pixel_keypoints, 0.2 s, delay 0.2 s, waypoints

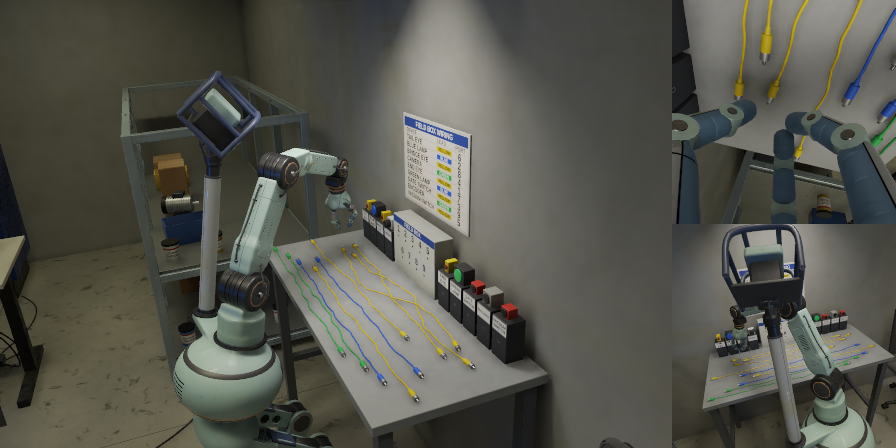R 16 3 2163, 8 84 54, -99 10 -1, 20, tips 0 -34 147, 9 5 147, -9 5 147. Base. Camera 937, -7 -93 -37

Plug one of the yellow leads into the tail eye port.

R503480526510516530498520524t500499501i500500500m500500500 B501500500
